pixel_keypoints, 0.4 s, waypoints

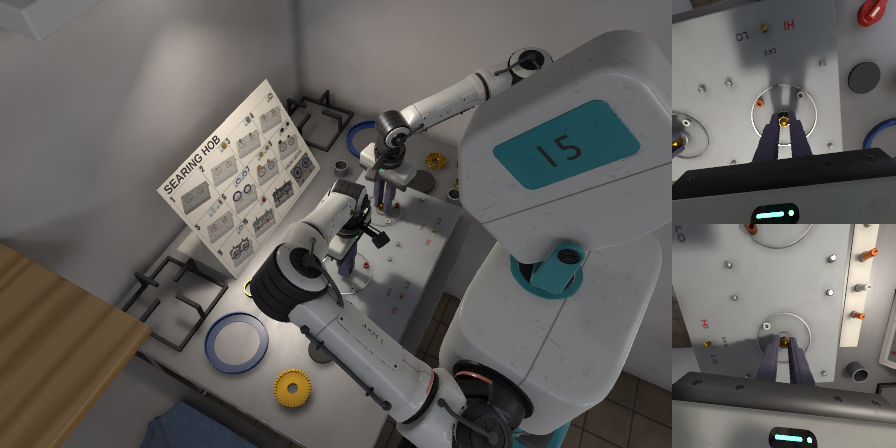R 120 -50 1205, 0 58 82, -77 -51 37, 16. L 24 101 1101, 1 58 81, -52 70 -50, 16. Base. Camera 1032, -1 -58 -81

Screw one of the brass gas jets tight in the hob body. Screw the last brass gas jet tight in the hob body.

R550423500545475501545465499 L510519501505563508514562493 B500500500
